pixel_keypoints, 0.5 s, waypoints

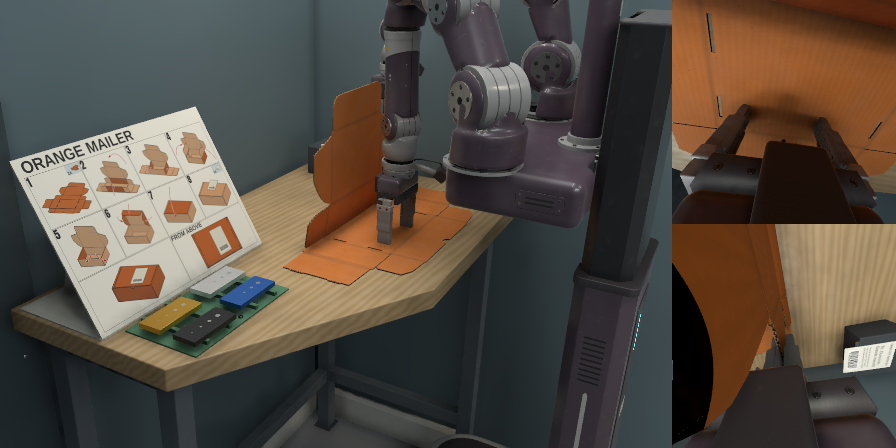R 127 -214 1590, -3 94 35, -87 -20 46, 6. L 125 11 1449, -1 92 39, 51 -33 79, 94. Base. Camera 582, 1 -92 -39

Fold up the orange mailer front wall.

R552281504562363499536356510 L561432502570500502546527502 B500500500
